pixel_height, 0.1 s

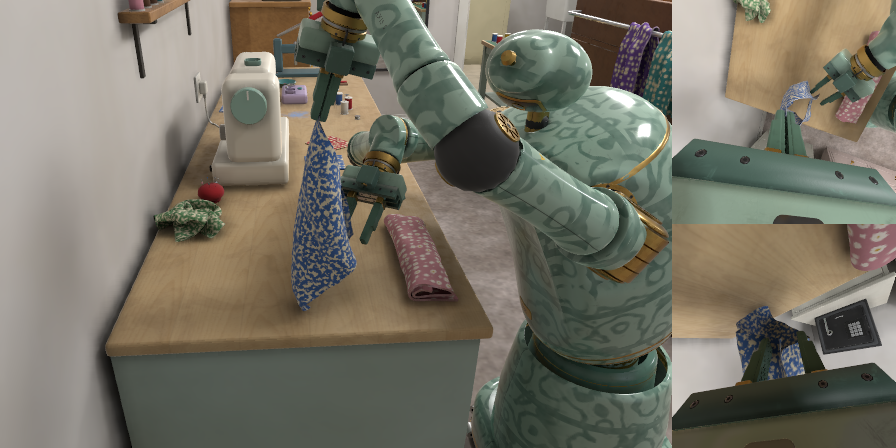R 30 447 840, -37 59 -71, 89 1 -46, 36. L -24 222 804, -27 95 15, 96 25 12, 2. Base. Camera 686, 0 46 89, 100 0 0

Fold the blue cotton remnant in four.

R352233238 L319110463500500500498 B500500500
